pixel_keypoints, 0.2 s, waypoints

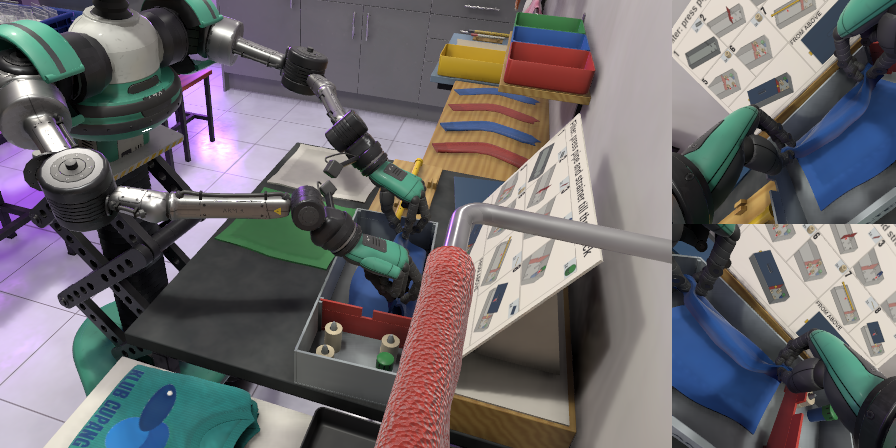R 93 120 886, 16 84 52, 99 -11 -13, 4, tips 15 45 122, 24 61 126, 6 68 123, -10 43 56, -22 42 51. L 136 13 1021, 16 85 51, -88 -11 47, 3, tips 15 -34 124, 25 -48 125, 6 -55 123, -10 -43 56, -22 -41 51. Base. Camera 664, 4 -82 -57

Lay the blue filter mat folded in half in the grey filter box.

R548517499545605501556604503t501507497i499493498m500499500r500500500l501499501 L563427499561507500569510504t501490497i496508497m500502499r500500500l500500500 B500500500
